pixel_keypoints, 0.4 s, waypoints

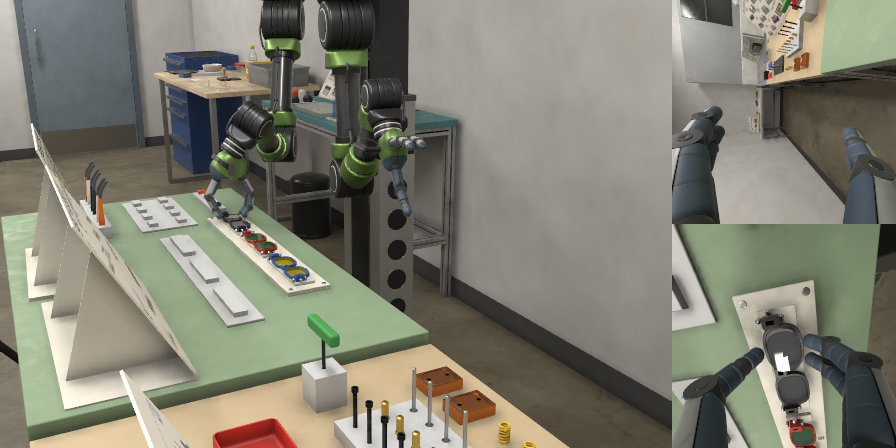R -262 -32 1837, 2 96 30, 94 -12 32, 43, tips 0 -31 145, 12 29 147, -12 30 147. L 146 -90 1435, 24 57 -79, -6 82 57, 126, tips 0 75 145, 12 -74 147, -12 -74 147. Base. Camera 1429, -2 -95 -30

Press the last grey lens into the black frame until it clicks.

R395408501384480500412476501t500499500i500502500m500501500 L555386500i500500500m500500500 B500500500
